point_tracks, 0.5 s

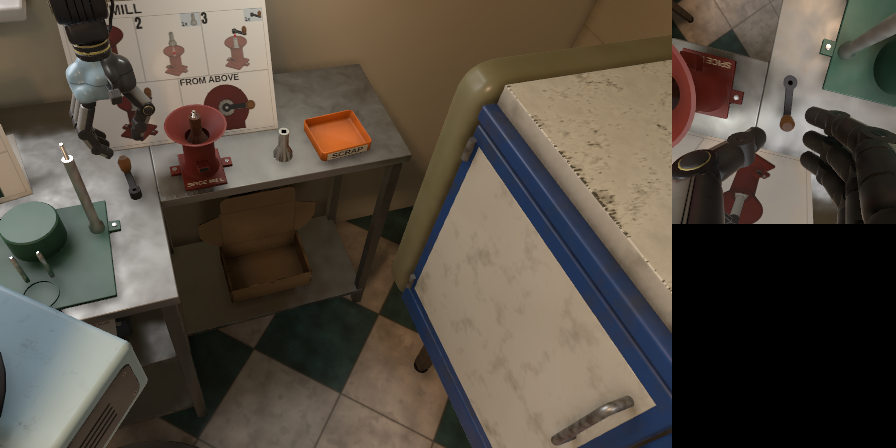R -435 -178 1044, -4 70 71, -86 34 -38, 43, tips 0 -33 176, 30 32 178, 0 33 178, -30 32 178. Base. Camera 879, 11 -60 -80
0: (101.9, 80.9, 0.959)
1: (134.2, 130.4, 1.056)
2: (102.3, 138.8, 1.032)
3: (0.000, -0.033, 0.176)
4: (0.030, 0.032, 0.178)
5: (0.000, 0.033, 0.178)
6: (-0.030, 0.032, 0.178)
base: (0.000, 0.000, 0.000)

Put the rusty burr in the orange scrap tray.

0: (139.8, 42.1, 0.900)
1: (168.9, 95.8, 1.003)
2: (135.8, 103.5, 0.979)
3: (0.000, -0.034, 0.175)
4: (0.030, 0.033, 0.178)
6: (-0.030, 0.033, 0.178)
